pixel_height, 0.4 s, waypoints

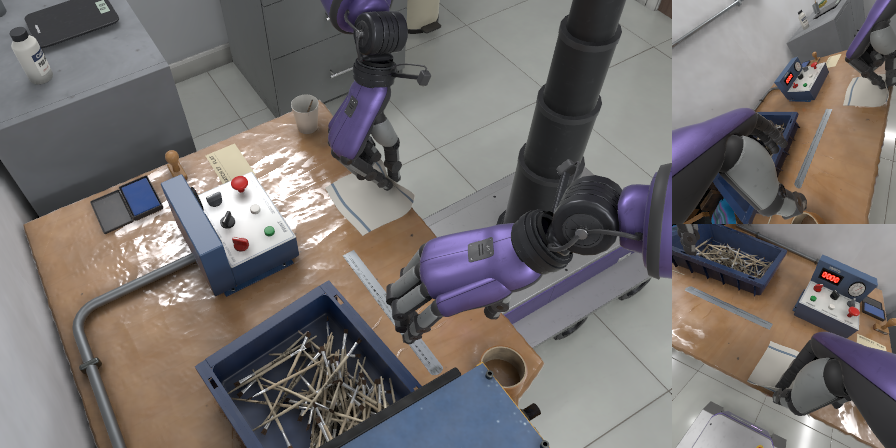R 62 1092 972, 42 91 -4, -81 36 -46, 0, tips 25 69 218, 30 91 220, 11 79 109, -18 75 98, -39 74 89. L 152 972 563, 0 100 0, 100 0 -9, 112, tips 26 -13 218, 37 -151 219, 7 -151 219, -22 -152 213, -48 -156 191. Camera 1129, -4 79 61, 100 5 0

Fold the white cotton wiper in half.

R381180037516501472500t506538485i507461482m500499500r500500500l501500500 L451305157500500500501t500501500i500500500m500500500r500500500l500500500
